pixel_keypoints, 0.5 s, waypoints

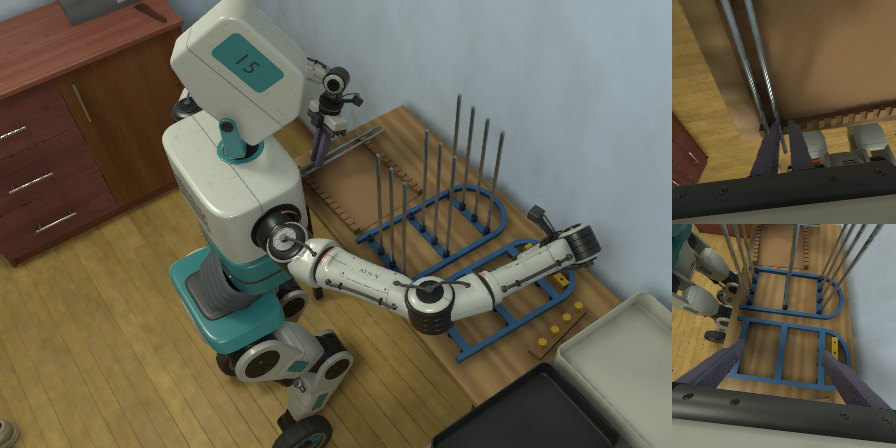R 395 82 1482, -21 17 96, 86 -43 27, 128. L -55 -189 1960, -22 77 60, 56 61 -57, 15. Base. Camera 2189, -8 -63 -78

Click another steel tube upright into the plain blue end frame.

R703543500 L487353507480410506473400505 B500500500
